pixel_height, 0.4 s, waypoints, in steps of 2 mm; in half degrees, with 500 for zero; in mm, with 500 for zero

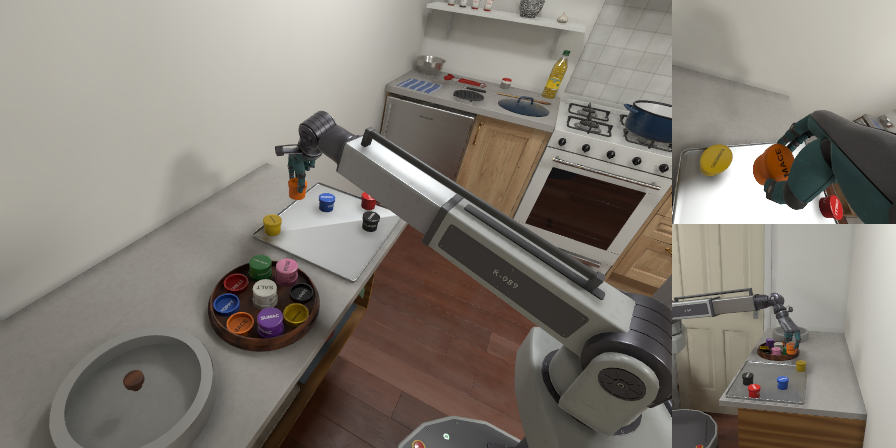R -62 538 904, 0 100 0, -32 0 95, 47, tips 15 15 122, 24 76 123, 6 77 123, -8 28 64, -17 31 56. Camera 1565, 5 60 80, 100 -9 0

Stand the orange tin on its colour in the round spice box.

R277210514500485500485t501526493i499486498m500486496r500500499l501500501
